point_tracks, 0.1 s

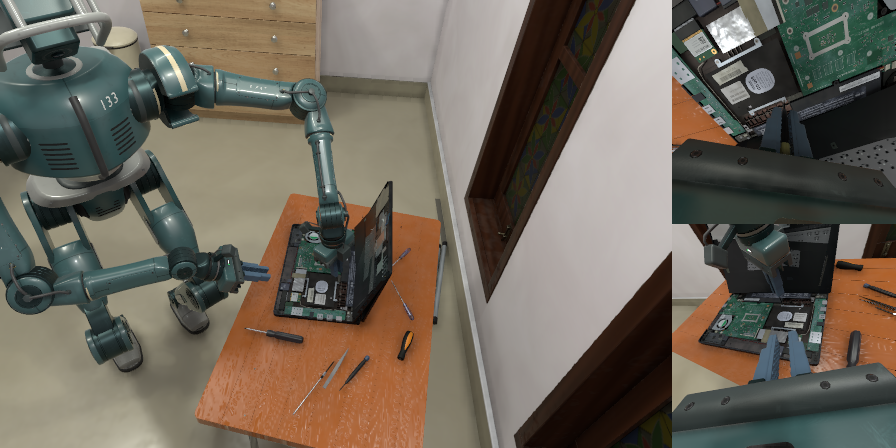R -184 127 1182, 81 17 55, 30 70 -65, 14. L 2 127 1278, 7 71 70, 66 -56 49, 9. Base. Camera 1069, 5 -70 -71
0: (218.3, 267.1, 1.115)
1: (261.8, 267.7, 1.193)
2: (264.4, 277.8, 1.171)
10: (332.5, 239.4, 1.194)
11: (339.2, 265.8, 1.285)
12: (332.2, 272.2, 1.271)
base: (0.000, 0.000, 0.000)

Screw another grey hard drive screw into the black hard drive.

0: (218.3, 267.0, 1.115)
1: (261.9, 267.7, 1.193)
2: (264.4, 277.7, 1.171)
10: (332.5, 239.3, 1.194)
11: (336.7, 266.1, 1.285)
12: (335.3, 271.7, 1.272)
